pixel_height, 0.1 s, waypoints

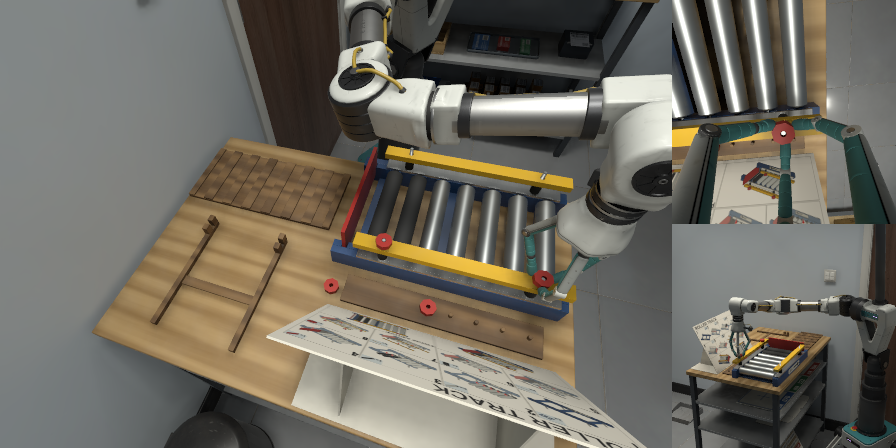R 311 569 261, 1 100 0, 59 -1 -81, 25, tips 0 -19 199, 16 9 199, -15 11 199. Base. Camera 683, -6 82 57, 100 7 0

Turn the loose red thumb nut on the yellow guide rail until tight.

R542278116500548500485t500512496i484490494m514487494 B500500500
